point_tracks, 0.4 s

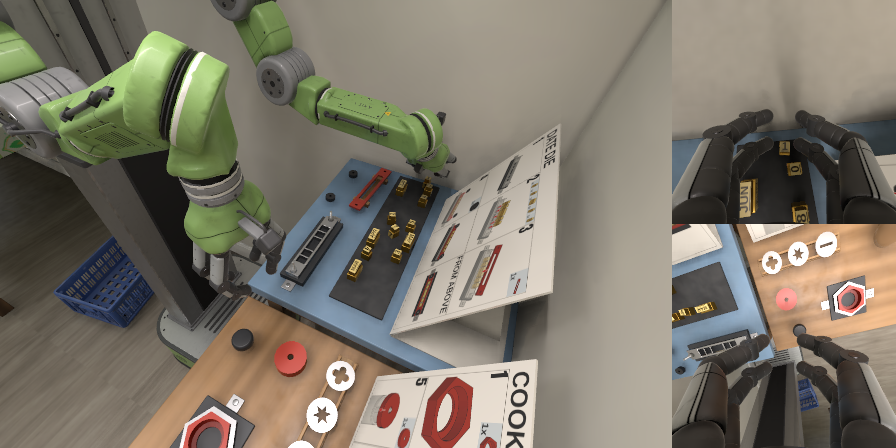R -122 65 452, 3 69 73, -65 57 -51, 30, tips 18 -23 147, 18 22 146, -18 22 146, -18 -23 147. L 251 -157 834, 39 4 92, 83 41 -37, 24, tips 18 20 147, 18 -20 147, -18 -20 147, -18 20 147. Base. Camera 566, 2 -69 -72
0: (224.1, 208.2, 0.364)
1: (261.8, 258.5, 0.464)
2: (234.0, 281.0, 0.439)
3: (0.018, -0.023, 0.147)
4: (0.018, 0.022, 0.146)
5: (-0.018, 0.022, 0.146)
6: (-0.018, -0.023, 0.147)
10: (425.3, 151.0, 0.724)
11: (439.4, 165.5, 0.826)
12: (423.6, 159.8, 0.842)
13: (0.018, 0.020, 0.147)
14: (0.018, -0.020, 0.147)
15: (-0.018, -0.020, 0.147)
16: (-0.018, 0.020, 0.147)
base: (0.000, 0.000, 0.000)

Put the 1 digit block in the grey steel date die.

0: (224.3, 208.2, 0.364)
1: (262.0, 258.5, 0.464)
2: (234.1, 281.1, 0.439)
4: (0.018, 0.023, 0.147)
5: (-0.018, 0.023, 0.147)
10: (423.6, 159.8, 0.739)
11: (437.8, 173.0, 0.841)
12: (422.1, 167.2, 0.858)
